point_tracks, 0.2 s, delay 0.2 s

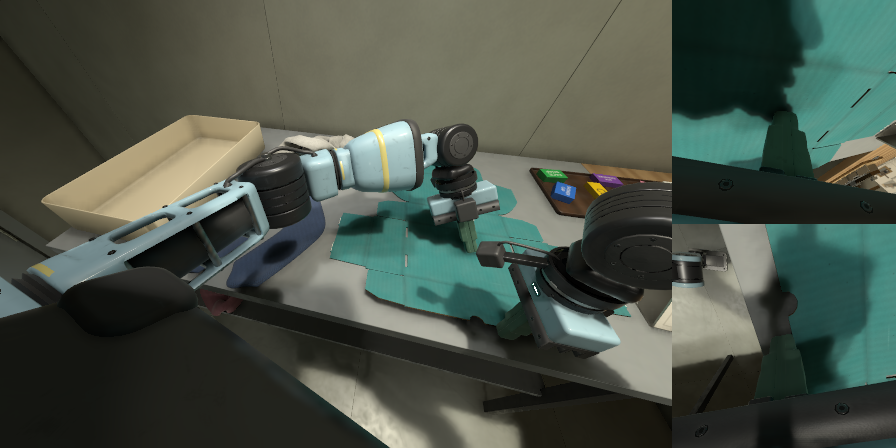R 258 158 336, -2 72 69, 24 -67 70, 0. L 278 44 464, 38 88 30, 90 -26 -35, 0. Base. Head 30 47. Camera 1186, 0 -68 -73
0: (566.4, 286.6, 0.252)
1: (509.5, 335.3, 0.329)
2: (505.4, 322.0, 0.343)
10: (457.1, 191.1, 0.427)
11: (474.6, 243.2, 0.460)
12: (463.9, 245.5, 0.467)
base: (0.000, 0.000, 0.000)
head: (0.518, 0.820)

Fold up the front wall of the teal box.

0: (554.6, 286.2, 0.269)
1: (505.1, 338.6, 0.338)
2: (500.7, 325.7, 0.353)
10: (455.9, 197.1, 0.435)
11: (472.3, 248.5, 0.468)
12: (461.6, 250.5, 0.474)
